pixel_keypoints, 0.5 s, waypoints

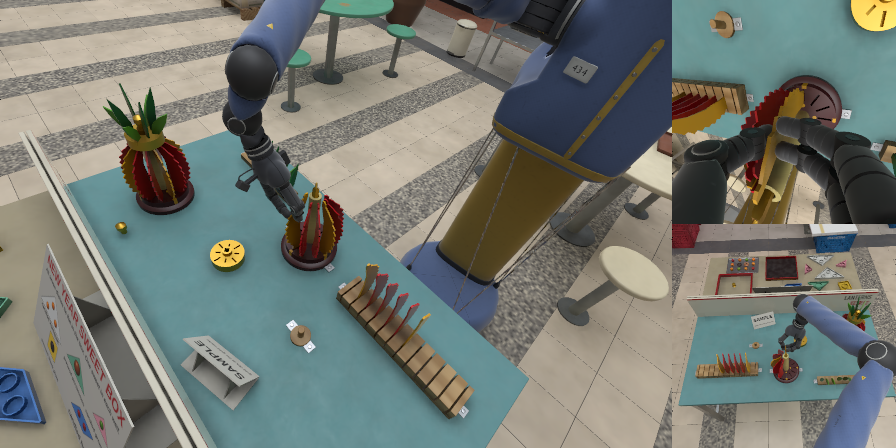R -109 -32 828, 29 68 67, -60 -42 68, 0, tips 0 -20 177, 15 1 170, -15 1 170. Base. Camera 813, 13 -64 -76

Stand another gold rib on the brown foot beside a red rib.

R436427506t500509497i500494496m500494497 B500500500
